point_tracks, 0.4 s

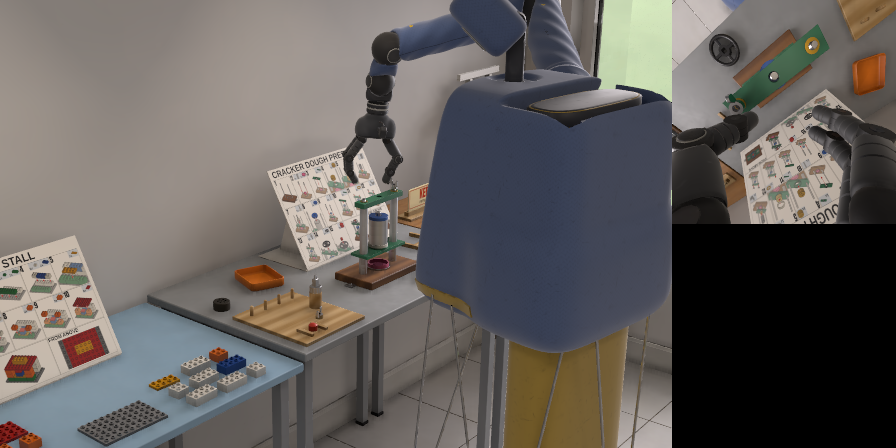R 95 -131 2924, -9 95 29, -98 -4 -18, 68, tips 0 -45 175, 15 46 177, -15 45 177. Base. Camera 1815, 0 -95 -32
0: (374.0, 132.6, 2.889)
1: (385.1, 176.0, 2.932)
2: (353.7, 174.4, 2.916)
3: (0.000, -0.045, 0.175)
4: (0.015, 0.046, 0.177)
5: (-0.015, 0.045, 0.177)
base: (0.000, 0.000, 0.000)

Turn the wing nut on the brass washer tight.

0: (389.5, 133.4, 2.882)
1: (399.4, 176.4, 2.932)
2: (369.8, 176.4, 2.897)
3: (0.000, -0.046, 0.175)
5: (-0.015, 0.046, 0.177)
base: (0.000, 0.000, 0.001)
